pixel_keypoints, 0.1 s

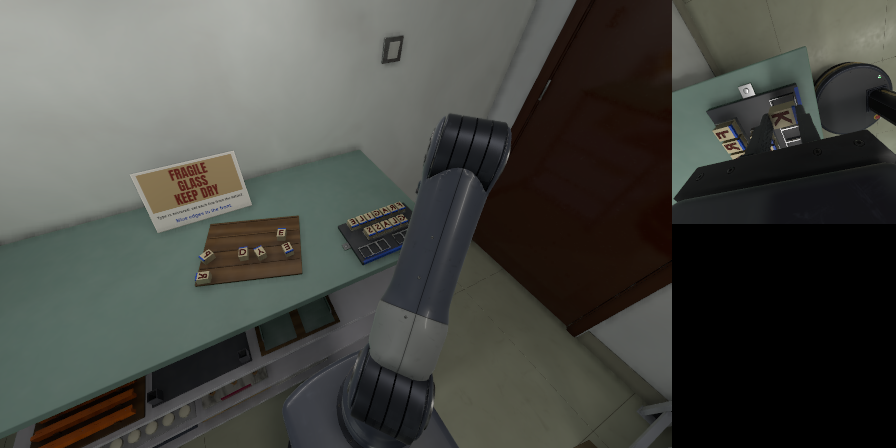R 291 -18 842, 0 68 73, 43 66 -61, 34. Base. Head -26 47. Camera 1522, 0 -69 -73

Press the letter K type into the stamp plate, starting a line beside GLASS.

R599447500585483496594496503 B500500500 E501500
